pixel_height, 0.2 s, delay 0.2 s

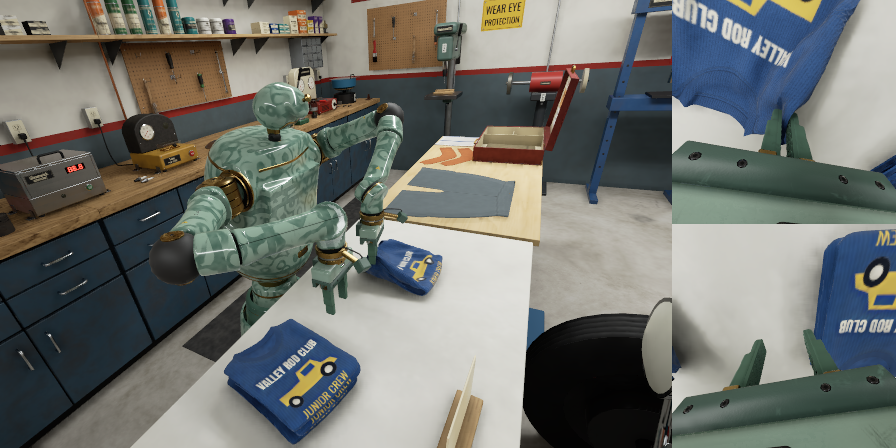R -41 519 627, 0 100 0, -48 0 -88, 50. L 64 557 854, -2 100 -5, -32 -5 -95, 8. Base. Camera 631, -4 45 89, 100 8 0

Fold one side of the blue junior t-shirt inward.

R336300112 L372258075500500500499 B500500500
